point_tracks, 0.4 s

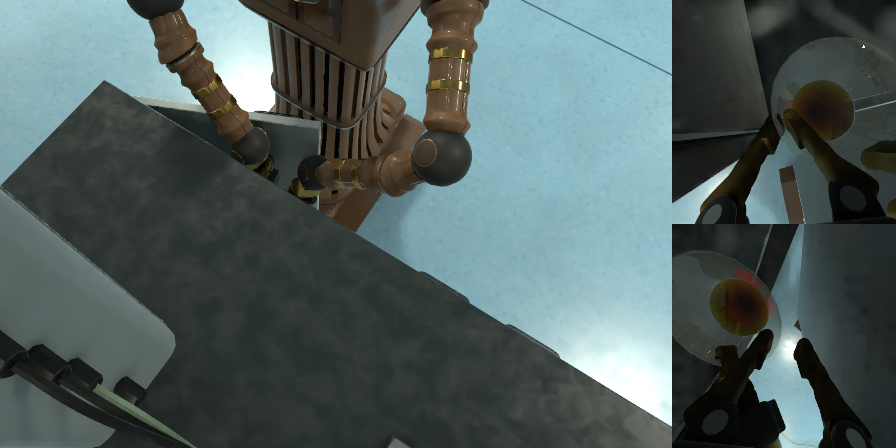R -163 -62 1230, -2 40 92, 37 -85 38, 28. L -135 41 1228, -45 68 58, -81 -58 4, 2. Camera 1271, 4 -37 -93
0: (254.4, 168.1, 1.120)
1: (256.0, 204.0, 1.221)
2: (265.2, 185.8, 1.239)
10: (296.0, 203.2, 1.158)
11: (269.3, 238.6, 1.228)
12: (277.5, 244.5, 1.227)

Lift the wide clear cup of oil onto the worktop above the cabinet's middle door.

0: (254.1, 169.1, 1.121)
1: (255.9, 204.7, 1.222)
2: (265.0, 186.5, 1.240)
10: (296.0, 203.5, 1.159)
11: (269.6, 239.0, 1.229)
12: (277.0, 244.3, 1.228)
